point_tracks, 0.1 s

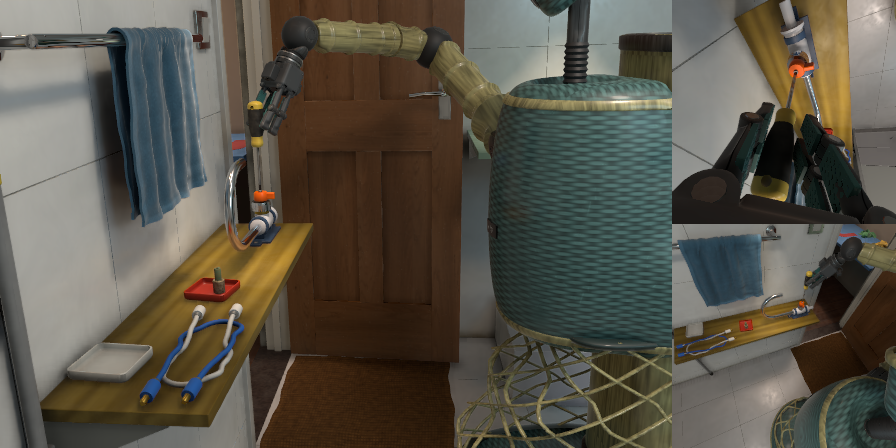R -168 -234 1539, -36 93 -12, 73 20 -65, 34. Base. Camera 457, -4 -96 -27
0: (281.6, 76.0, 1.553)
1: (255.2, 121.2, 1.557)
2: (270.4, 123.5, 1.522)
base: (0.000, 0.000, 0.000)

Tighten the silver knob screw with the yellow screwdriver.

0: (281.7, 78.5, 1.555)
1: (260.1, 124.4, 1.547)
2: (265.8, 125.3, 1.534)
base: (0.000, 0.000, 0.001)
